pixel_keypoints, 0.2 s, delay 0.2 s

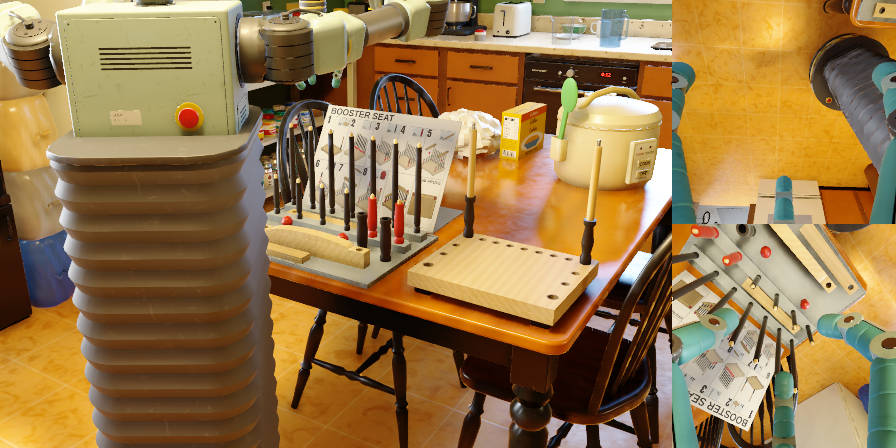R -48 -329 1674, 2 93 36, -95 -10 31, 68, tips 0 -49 147, 34 19 147, -34 20 147. L -547 -400 1736, 2 93 36, 100 -1 -2, 142, tips 0 82 147, 71 -41 147, -71 -41 147. Base. Camera 712, -2 -93 -36

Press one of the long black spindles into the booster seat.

R502218505513299506492296504t500519500i486492500m514492500 L264170500305248500238249500 B500500500
